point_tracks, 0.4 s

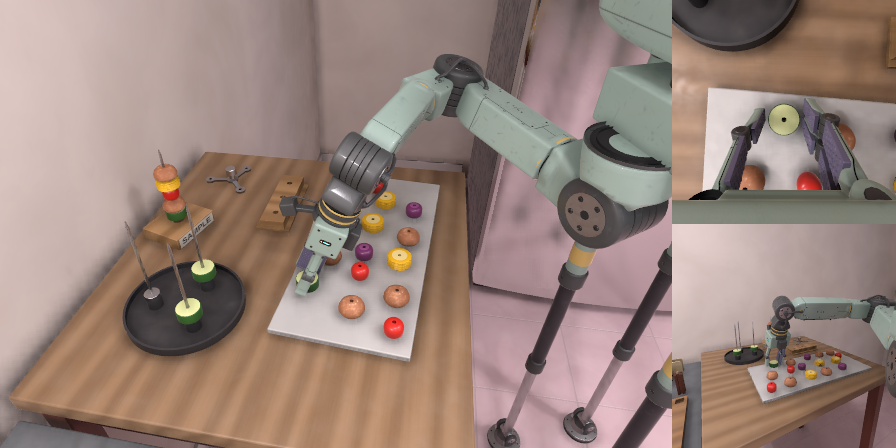R -50 86 820, -34 69 63, 17 -62 77, 48. Base. Camera 613, -2 -78 -62
0: (329.5, 224.8, 0.744)
1: (301.5, 287.2, 0.794)
2: (310.3, 259.7, 0.846)
base: (0.000, 0.000, 0.000)

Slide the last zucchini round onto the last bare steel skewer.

0: (329.4, 224.9, 0.744)
1: (302.3, 284.7, 0.799)
2: (309.5, 262.2, 0.842)
